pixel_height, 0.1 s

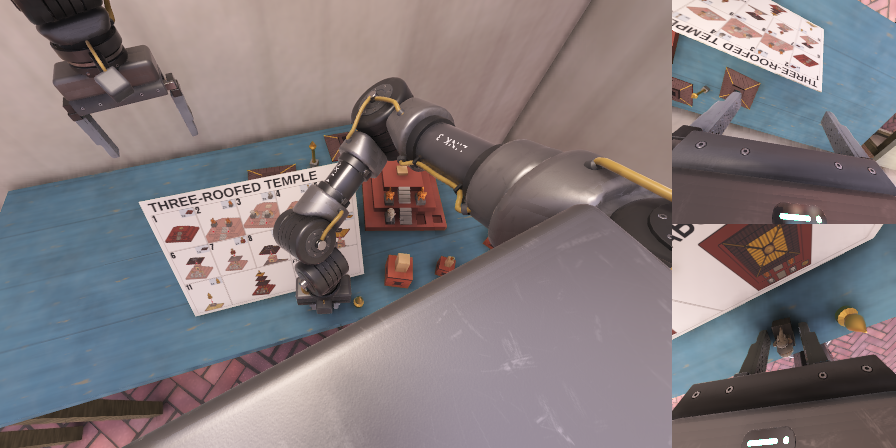R -26 693 209, -1 100 0, 100 1 6, 40. L -290 325 364, 0 100 0, -91 0 -41, 110. Base. Camera 715, 0 85 53, 100 0 0

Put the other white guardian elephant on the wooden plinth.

R324303022500500500477 L152136390 B500500500
